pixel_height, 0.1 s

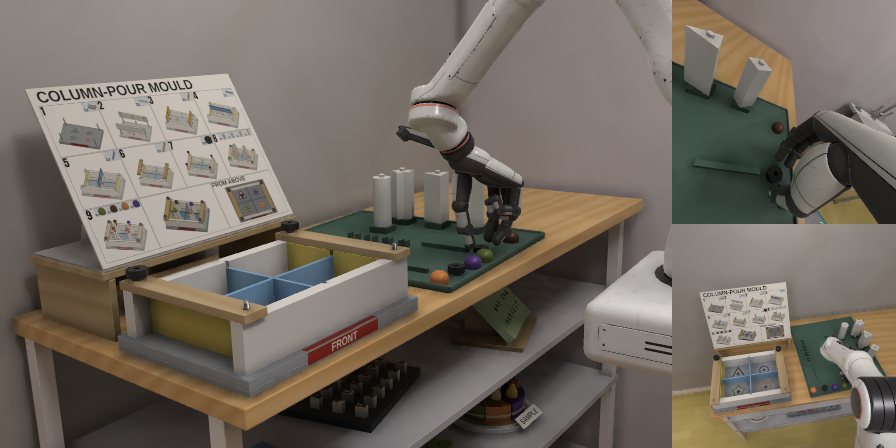R 270 380 1439, -1 100 1, 85 0 52, 37, tips 21 37 177, 33 96 178, 9 96 178, -14 57 94, -30 56 85. Base. Camera 426, -1 23 97, 100 4 0

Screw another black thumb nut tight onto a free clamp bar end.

R481241035500500500501t500500500i500500500m500500500r500500499l500500500 B500500500
